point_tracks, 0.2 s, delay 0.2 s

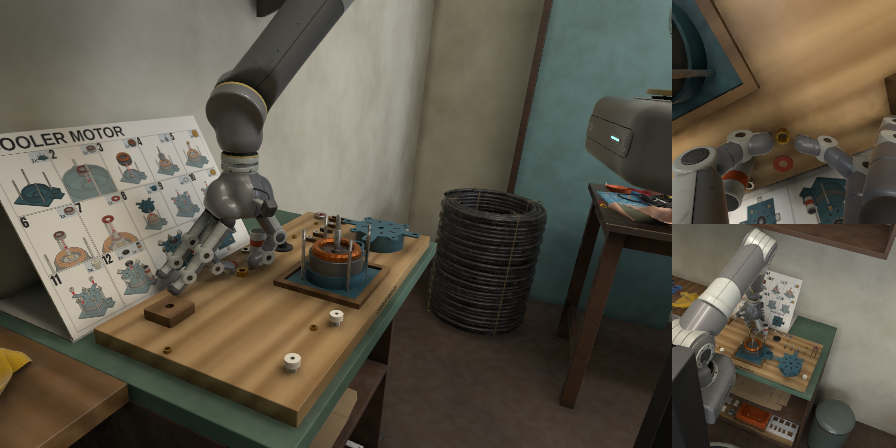R -166 78 765, -6 94 33, -80 15 -58, 23, tips 0 -24 158, 30 122 160, 0 22 160, -30 122 159. Camera 379, 6 -94 -34
0: (239.6, 202.2, 0.725)
1: (251.6, 265.2, 0.777)
2: (228.9, 270.4, 0.753)
3: (0.000, -0.024, 0.158)
4: (0.030, 0.122, 0.160)
5: (0.000, 0.022, 0.160)
6: (-0.030, 0.122, 0.159)

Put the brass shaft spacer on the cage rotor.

0: (240.2, 203.9, 0.727)
1: (252.1, 266.6, 0.779)
2: (229.2, 271.8, 0.754)
4: (0.030, 0.125, 0.156)
5: (0.000, 0.023, 0.161)
6: (-0.030, 0.126, 0.156)
